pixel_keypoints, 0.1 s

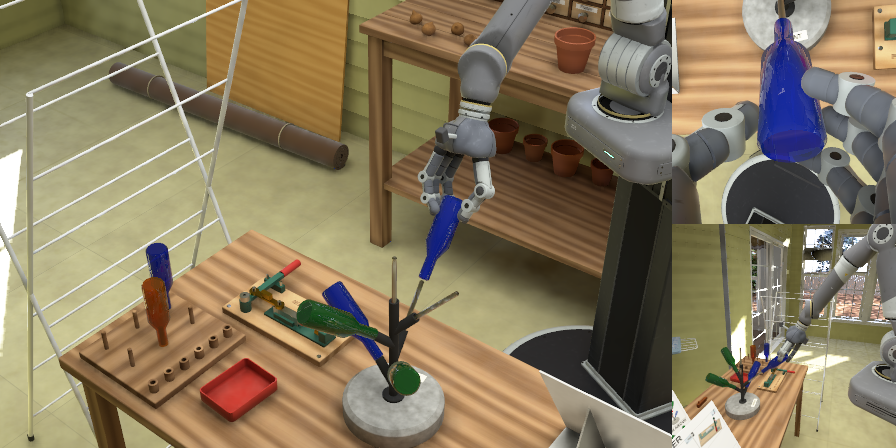R 226 -32 1827, -19 96 18, -70 -27 66, 41, tips 0 -28 175, 30 21 176, 0 36 178, -30 18 175. Base. Camera 1388, -3 -82 -58

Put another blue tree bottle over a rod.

R628387499624482502605473496t500523492i500491497m500469490r500496499 B500500500
